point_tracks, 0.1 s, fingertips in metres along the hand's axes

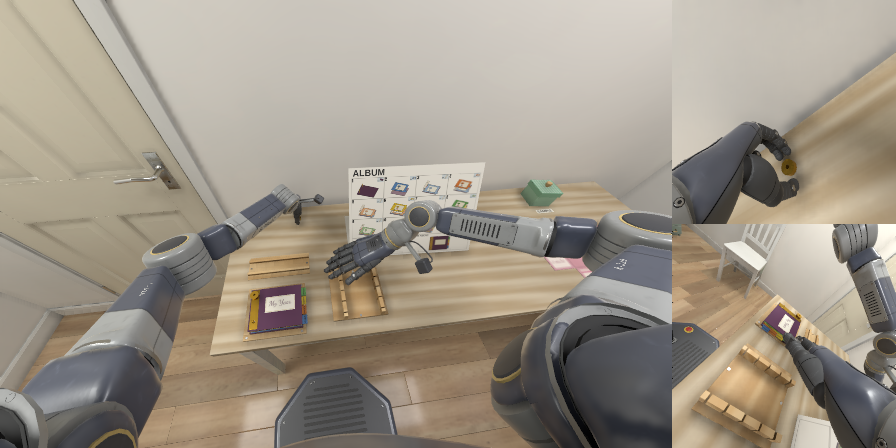R 81 136 630, 0 64 77, -99 10 -9, 30, tips 56 104 75, 27 143 97, 4 153 102, -17 145 98, -40 123 85. L -149 -28 874, -1 64 77, 12 77 -63, 35, tips 15 -22 125, 24 -71 126, 6 -71 125, -10 -40 66, -21 -39 60. Base. Camera 675, 0 -63 -77
0: (369.0, 247.9, 0.537)
1: (372.6, 270.3, 0.632)
2: (355.3, 272.5, 0.627)
3 thumb: (0.056, 0.104, 0.075)
4 index: (0.027, 0.143, 0.097)
5 middle: (0.004, 0.153, 0.102)
6 ring: (-0.017, 0.145, 0.098)
7 little: (-0.040, 0.123, 0.085)
10: (292.3, 193.1, 0.782)
11: (296.8, 221.2, 0.857)
12: (296.6, 210.7, 0.891)
13 thumb: (0.015, -0.022, 0.125)
14 index: (0.024, -0.071, 0.126)
15 middle: (0.006, -0.071, 0.125)
16 ring: (-0.010, -0.040, 0.066)
17 little: (-0.021, -0.039, 0.060)
base: (0.000, 0.000, 0.000)

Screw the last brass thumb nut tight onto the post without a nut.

0: (369.0, 247.9, 0.537)
1: (372.6, 270.4, 0.631)
2: (355.3, 272.5, 0.627)
4 index: (0.027, 0.144, 0.097)
6 ring: (-0.017, 0.144, 0.098)
7 little: (-0.040, 0.123, 0.086)
10: (292.3, 193.2, 0.782)
11: (296.8, 221.1, 0.858)
12: (296.5, 210.7, 0.892)
13 thumb: (0.015, -0.021, 0.125)
14 index: (0.023, -0.071, 0.126)
